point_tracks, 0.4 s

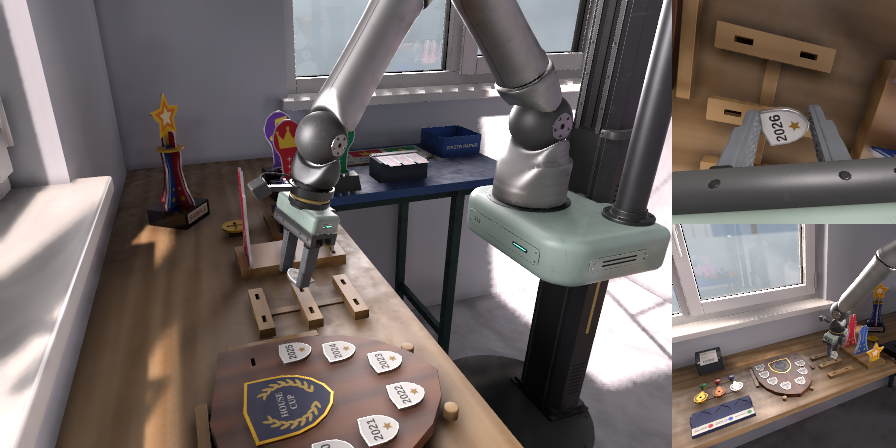R -67 78 780, -21 91 36, -57 -41 71, 44. Camera 444, -1 -92 -40
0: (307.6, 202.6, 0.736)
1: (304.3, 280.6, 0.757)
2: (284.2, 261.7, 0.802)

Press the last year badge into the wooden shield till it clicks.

0: (298.2, 207.2, 0.708)
1: (286.6, 287.2, 0.725)
2: (287.8, 270.9, 0.775)
